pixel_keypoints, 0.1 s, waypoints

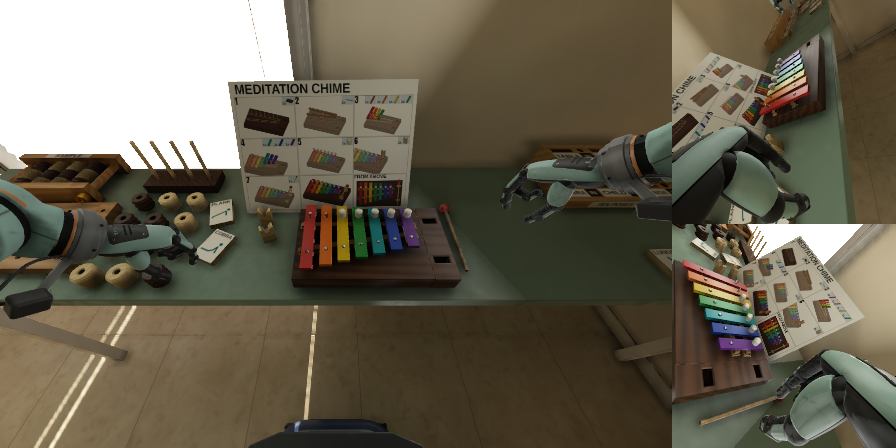R 301 -22 388, 0 64 77, -57 -63 53, 13, tips 13 21 105, 13 57 106, 5 37 62. L -262 72 390, 0 64 77, -76 50 -41, 17, tips 13 -19 105, 13 -60 105, 5 -36 62. Base. Head 0 34. Camera 1235, 0 -65 -76

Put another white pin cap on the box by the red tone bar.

R734380501690488497667468504t500500500i500500500m500500499 L294492504330572503353553502t500500499i500499500m500500500 B538567501 E500500
